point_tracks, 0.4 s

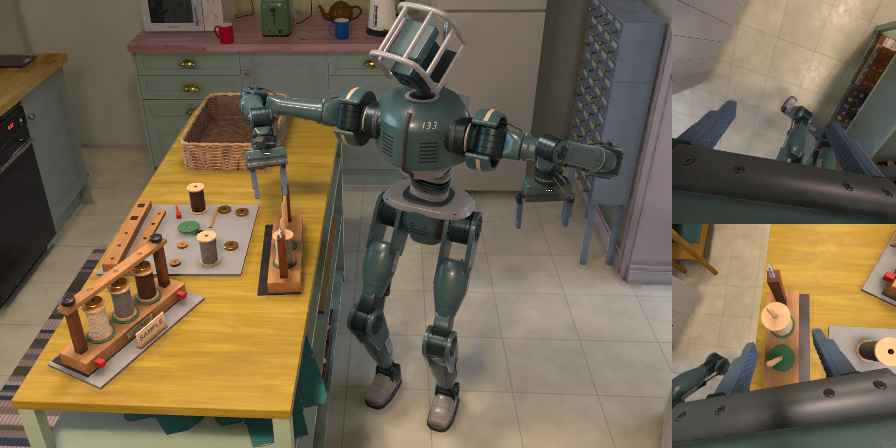R -180 -86 1976, 14 99 0, -97 14 -19, 67. L 528 -4 1834, 3 86 51, -100 4 0, 110. Base. Camera 1179, -3 -85 -52
0: (264.1, 148.9, 1.977)
1: (285.6, 189.8, 1.985)
2: (254.6, 193.8, 1.968)
10: (546.2, 179.7, 1.772)
11: (515.4, 222.2, 1.834)
12: (566.0, 220.3, 1.833)
base: (0.000, 0.000, 0.000)

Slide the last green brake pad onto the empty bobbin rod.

0: (258.9, 142.3, 2.026)
1: (273.3, 184.5, 2.019)
2: (243.0, 184.3, 2.025)
